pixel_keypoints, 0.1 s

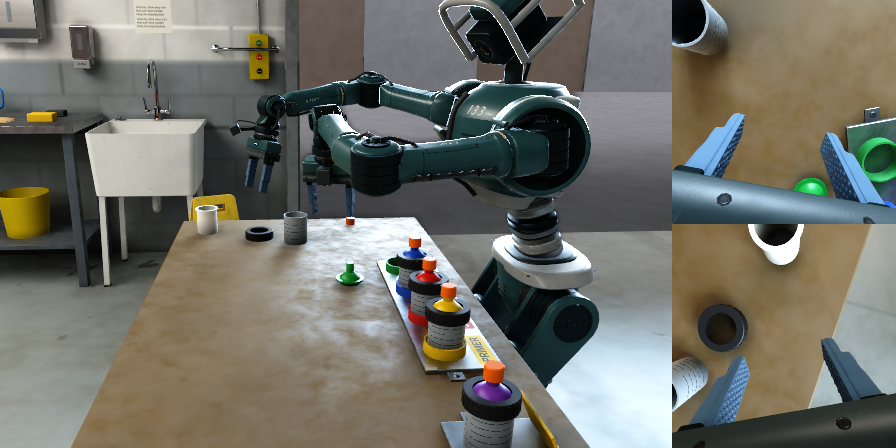R -210 -103 1625, -21 97 14, -56 -23 80, 69. L -9 -33 1389, 6 90 44, 95 8 -29, 73. Base. Camera 490, 1 -96 -29

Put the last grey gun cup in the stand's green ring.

R413381489408453487395443488 L478401533500477531462472530 B500500500
